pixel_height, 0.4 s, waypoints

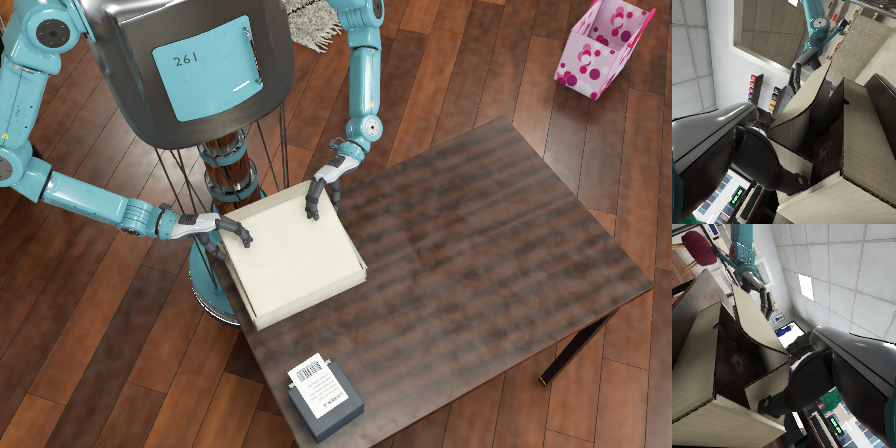R -258 1213 672, 63 71 -31, 77 -63 12, 70, tips 16 4 125, 21 90 125, 4 87 125. L -58 1224 771, -14 70 -70, 56 64 52, 69, tips 14 -4 124, 21 -89 125, 4 -86 125. Base. Camera 1334, -2 86 52, 100 2 0

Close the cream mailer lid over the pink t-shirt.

R230240150510510509499t499501500i500498500m500501500 L324211108500500500498t501499500i500502500m500500500 B500500500
